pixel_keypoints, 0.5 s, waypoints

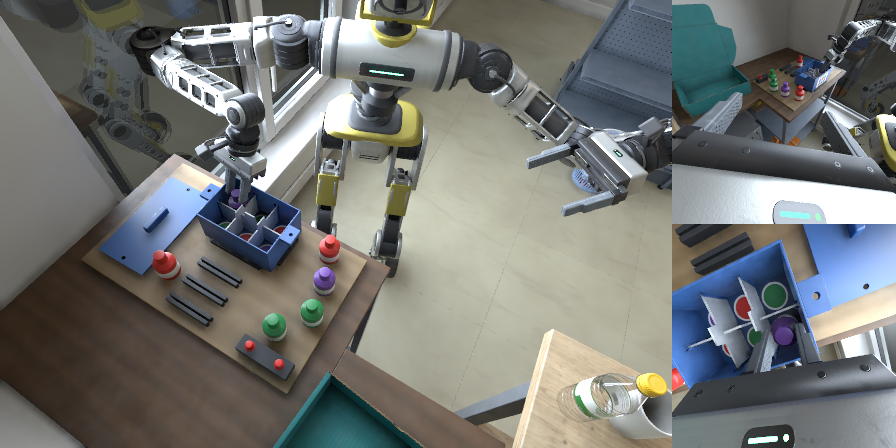R -230 -73 905, -25 71 66, -78 -55 30, 32. L 372 -69 678, -94 31 12, -16 -74 66, 110. Base. Camera 837, 5 -53 -85

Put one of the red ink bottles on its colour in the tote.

R423379443431459446406441445 L783405500 B500500500
